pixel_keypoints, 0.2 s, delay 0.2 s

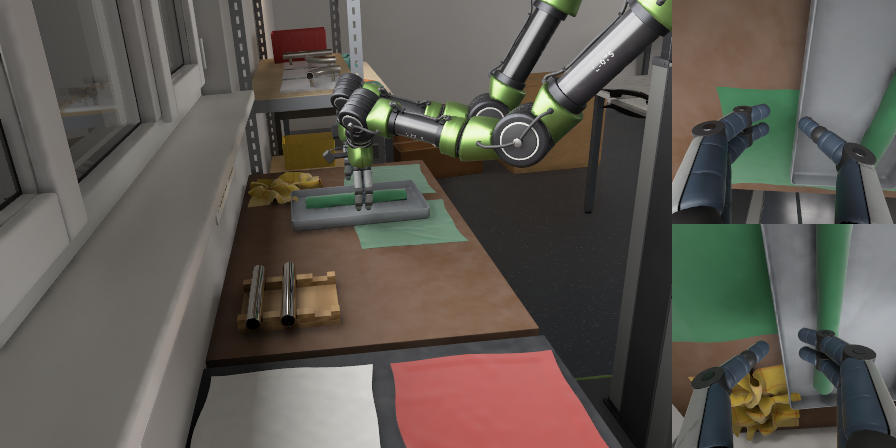R 43 -143 1602, 7 92 38, 5 38 -92, 32, tips 0 -25 145, 12 24 147, -12 24 146. L 62 -56 1384, 6 92 39, -5 -38 92, 31, tips 0 25 145, 12 -24 146, -12 -24 146. Base. Camera 1370, -7 -92 -39

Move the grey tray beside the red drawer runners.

R512355502514415504515424499t500500500i500500500m500500500 L520388515521454518523468514t500500500i500500500m500500500 B500500500
